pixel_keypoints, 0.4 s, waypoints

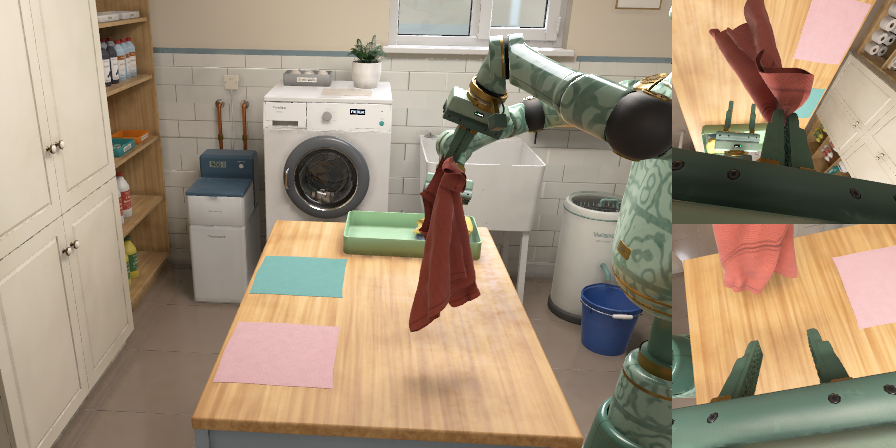R 245 7 1449, -20 93 -30, -98 -19 6, 50. L 222 -133 1189, -32 71 62, -94 -34 -10, 3. Base. Camera 778, 1 -93 -36

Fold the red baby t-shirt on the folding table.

R604443510615508492586501492 L644317500610393500619397500 B500500500
